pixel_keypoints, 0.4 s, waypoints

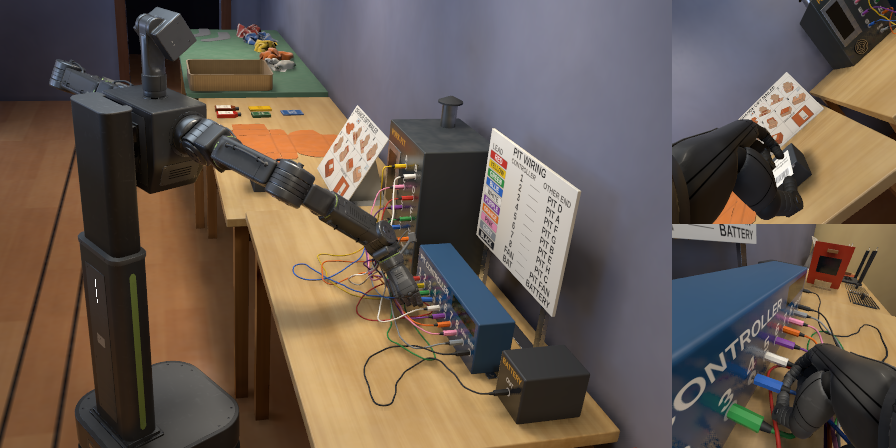R 214 203 1869, 42 73 54, 21 50 -84, 0, tips 13 33 90, 16 46 91, 5 38 53, -9 36 47, -18 35 43. L -453 -269 2506, 29 83 47, -93 36 -7, 13, tips 14 -21 90, 14 -58 91, 5 -36 62, -8 -34 56, -18 -33 50. Base. Camera 994, 5 -91 -42

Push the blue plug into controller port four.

R567570497582609503585620500t503510494i503488494m500499501r500500500l500500500 L355335500366384501372381500t500500500i499500500m500500500r500500499l500500499 B500500500
